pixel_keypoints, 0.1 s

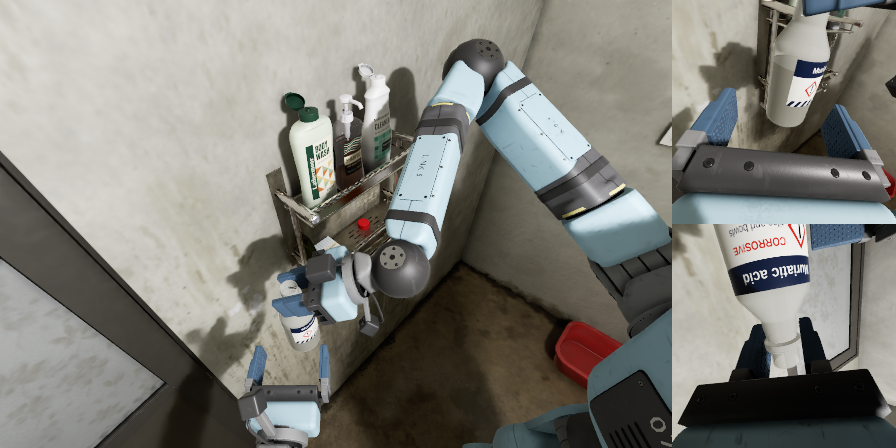R -73 106 456, -91 27 32, -4 70 -71, 34. L -71 215 489, 2 -70 72, 100 -4 -7, 94. Camera 1867, -8 -72 -69

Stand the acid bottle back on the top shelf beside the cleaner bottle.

R541539529469556507467572561 L439877421489737435415737436
